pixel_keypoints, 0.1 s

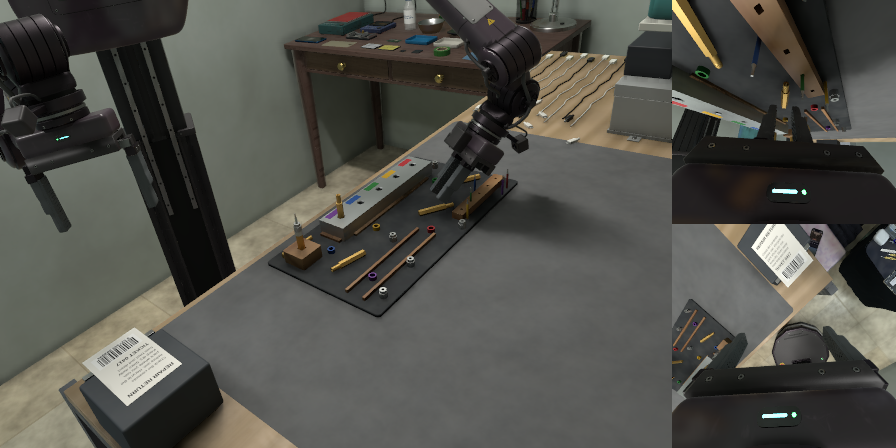R -304 -19 695, 24 88 42, -96 27 -1, 110. L 192 -60 962, -52 79 33, 23 50 -83, 20. Base. Camera 539, -13 -83 -54

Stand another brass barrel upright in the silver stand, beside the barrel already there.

R230348500 L643369501608458501599444500 B500500500
